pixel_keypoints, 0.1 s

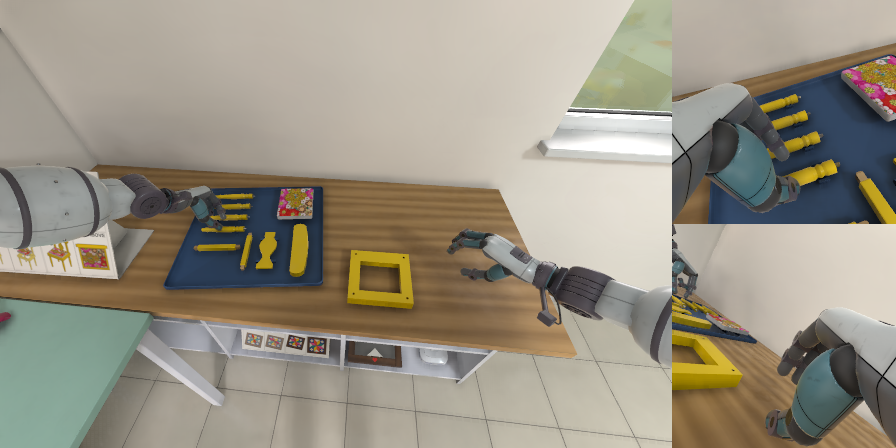R 332 96 741, -46 24 86, -46 -89 0, 46, tips 22 25 153, 30 91 154, 5 91 154. L -370 -12 885, 34 64 69, 3 72 -69, 12, tips 21 -35 153, 23 -81 155, 8 -54 93. Base. Head 6 46. Camera 684, 0 -69 -72

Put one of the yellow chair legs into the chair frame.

R667542500t500500500m500500500 L358456508383499511384492504t500500500i500500500m500500500
